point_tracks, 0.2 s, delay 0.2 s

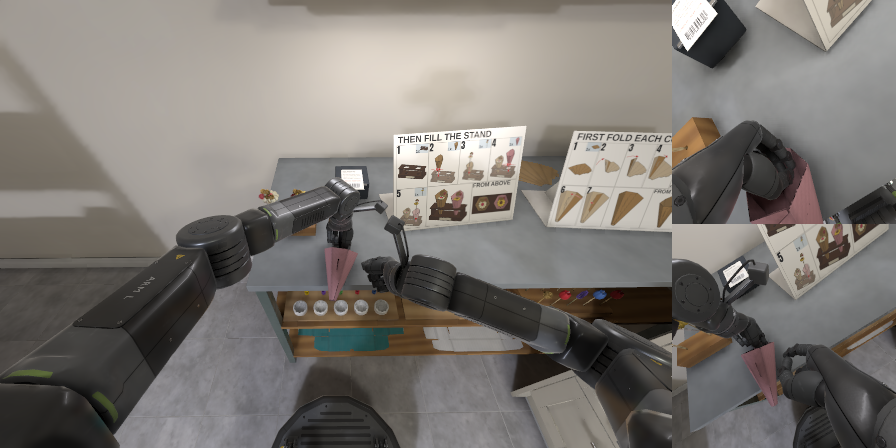R 50 122 590, -75 32 58, 56 -16 81, 0, tips 33 78 95, 28 110 121, 5 40 64, -10 38 58, -22 38 55. L 25 96 753, -3 97 26, -4 25 -97, 0, tips 14 -35 123, 22 -45 123, 5 -44 122, -10 -41 61, -22 -40 55. Base. Head 0 47. Camera 629, 0 -68 -73
0: (403.0, 263.4, 0.520)
1: (354.3, 276.4, 0.582)
2: (358.5, 273.5, 0.598)
3: (0.033, 0.078, 0.095)
4: (0.028, 0.110, 0.121)
5: (0.005, 0.040, 0.064)
6: (-0.010, 0.038, 0.058)
7: (-0.022, 0.038, 0.055)
10: (344.8, 215.9, 0.722)
11: (343.3, 256.3, 0.743)
12: (343.4, 253.7, 0.763)
13: (0.014, -0.035, 0.123)
14: (0.022, -0.045, 0.123)
15: (0.005, -0.044, 0.122)
16: (-0.010, -0.041, 0.061)
17: (-0.022, -0.040, 0.055)
base: (0.000, 0.000, 0.000)
head: (-0.004, 0.823)

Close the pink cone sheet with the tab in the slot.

0: (428.2, 256.4, 0.492)
1: (374.2, 270.8, 0.553)
2: (378.0, 268.0, 0.569)
3: (0.033, 0.078, 0.094)
5: (0.005, 0.040, 0.063)
7: (-0.021, 0.038, 0.055)
10: (344.1, 202.9, 0.712)
11: (342.6, 244.3, 0.732)
12: (342.6, 242.1, 0.751)
13: (0.016, -0.046, 0.119)
14: (0.023, -0.045, 0.123)
15: (0.005, -0.046, 0.123)
